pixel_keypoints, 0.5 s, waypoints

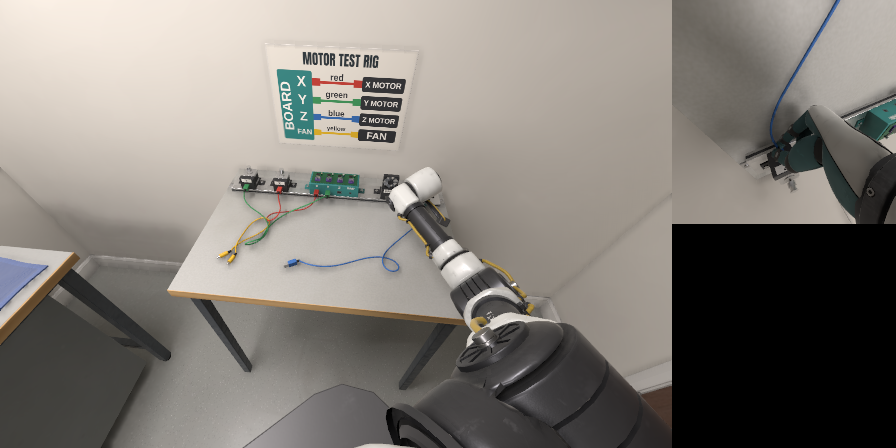R 281 -64 893, 61 -16 77, -63 50 60, 0, tips 18 36 125, 18 51 126, 7 45 63, -10 42 56, -22 42 51. Base. Head -34 45. Camera 631, 2 -69 -72

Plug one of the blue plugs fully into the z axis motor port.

R569475503587465503582470503t499523491i503477489m500500501r500500500l500500500
